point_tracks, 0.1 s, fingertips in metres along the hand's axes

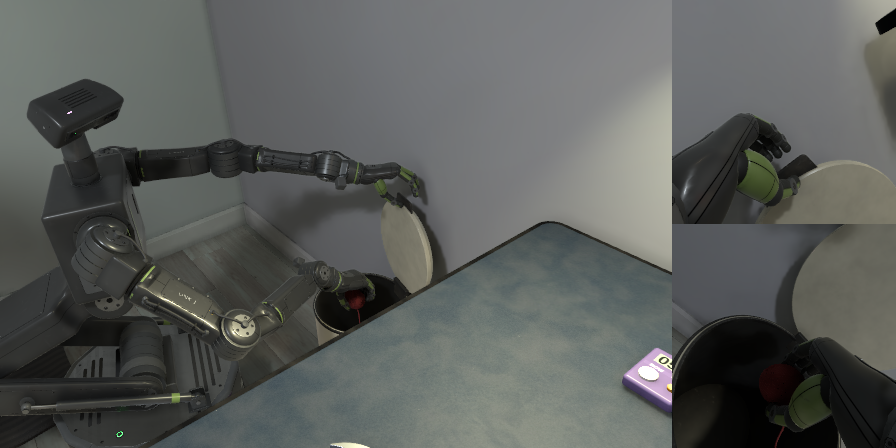R 54 216 1589, 22 77 60, 72 -54 43, 46, tips 15 18 125, 21 81 125, 4 77 126, -12 72 122, -28 75 110. L 188 -69 1476, 66 69 30, -75 59 28, 32, tips 15 -23 124, 21 -71 125, 4 -71 125, -12 -71 121, -27 -73 109. Camera 1422, -8 -85 -53
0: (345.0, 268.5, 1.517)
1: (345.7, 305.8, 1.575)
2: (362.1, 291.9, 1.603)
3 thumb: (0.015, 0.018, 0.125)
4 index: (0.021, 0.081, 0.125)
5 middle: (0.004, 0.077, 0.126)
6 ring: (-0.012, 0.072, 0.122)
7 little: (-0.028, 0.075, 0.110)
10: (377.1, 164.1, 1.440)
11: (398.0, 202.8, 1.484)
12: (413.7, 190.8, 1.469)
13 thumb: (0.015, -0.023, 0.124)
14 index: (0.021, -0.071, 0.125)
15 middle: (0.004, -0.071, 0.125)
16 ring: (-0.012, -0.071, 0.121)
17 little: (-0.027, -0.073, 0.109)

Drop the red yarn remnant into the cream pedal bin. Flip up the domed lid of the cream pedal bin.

0: (345.6, 271.7, 1.530)
1: (346.4, 308.4, 1.588)
2: (362.1, 294.8, 1.617)
7 little: (-0.028, 0.074, 0.110)
10: (377.0, 164.1, 1.440)
11: (398.0, 202.8, 1.484)
12: (413.6, 190.8, 1.469)
16 ring: (-0.012, -0.072, 0.122)
17 little: (-0.027, -0.074, 0.109)
